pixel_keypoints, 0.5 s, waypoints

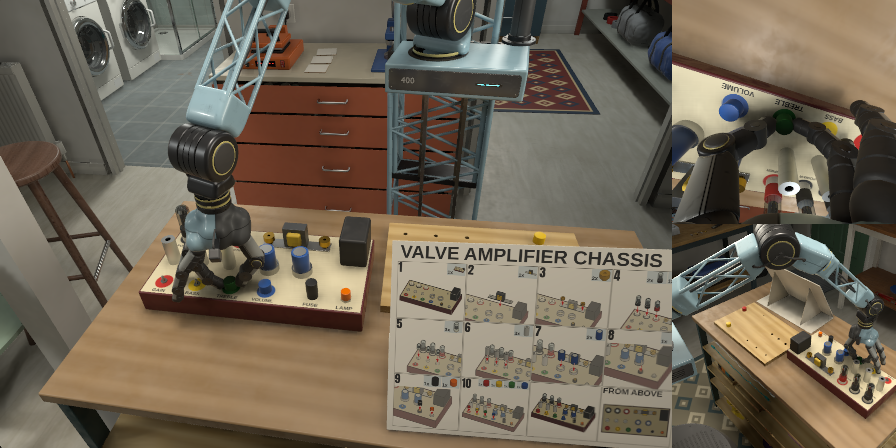R -208 107 908, 1 80 60, -100 7 -7, 19, tips 0 -21 174, 30 95 176, 0 21 178, -30 95 176. Base. Camera 708, -5 -79 -61

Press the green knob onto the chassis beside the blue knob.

R383498489406570491378573489t500491500i500507497m500508500r500507496 B500500500
